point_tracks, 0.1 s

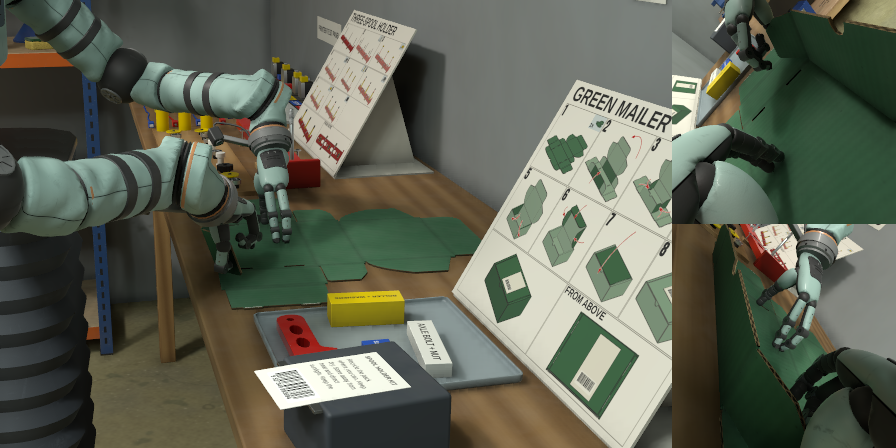R -124 47 1312, 11 87 48, 45 -48 76, 28, tips 14 11 90, 14 68 91, 5 36 62. L -94 5 1492, 1 96 27, -28 -26 93, 81, tips 13 9 103, 18 -89 104, 4 -90 105. Base. Camera 446, 0 -96 -29
0: (225.1, 177.1, 1.254)
1: (230.4, 268.6, 1.294)
2: (249.7, 249.9, 1.330)
3: (0.014, 0.011, 0.090)
4: (0.014, 0.068, 0.091)
5: (0.005, 0.036, 0.062)
10: (268.8, 146.6, 1.460)
11: (264.1, 217.7, 1.539)
12: (278.9, 235.3, 1.446)
13: (0.013, 0.009, 0.103)
14: (0.018, -0.089, 0.104)
15: (0.004, -0.090, 0.105)
base: (0.000, 0.000, 0.000)

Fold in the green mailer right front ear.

0: (239.1, 169.0, 1.269)
1: (242.5, 260.2, 1.307)
2: (256.1, 241.8, 1.347)
3: (0.013, 0.011, 0.090)
10: (269.5, 155.6, 1.459)
11: (263.5, 224.3, 1.542)
12: (277.8, 244.8, 1.449)
13: (0.013, 0.006, 0.103)
15: (0.005, -0.091, 0.106)
